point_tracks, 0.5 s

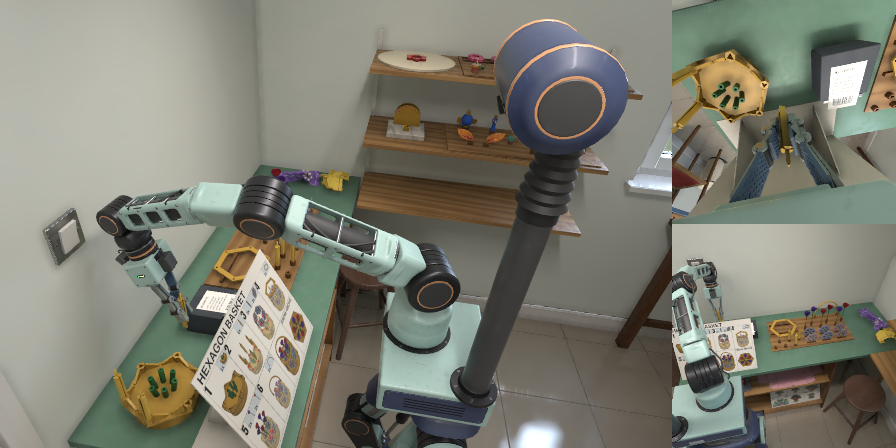R -371 210 1056, 29 81 51, 8 -55 83, 14. Base. Camera 970, 6 -83 -55
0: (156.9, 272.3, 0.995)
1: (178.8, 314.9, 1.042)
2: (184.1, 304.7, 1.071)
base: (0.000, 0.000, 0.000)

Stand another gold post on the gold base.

0: (152.6, 327.0, 0.914)
1: (178.1, 367.5, 0.967)
2: (181.4, 360.2, 0.984)
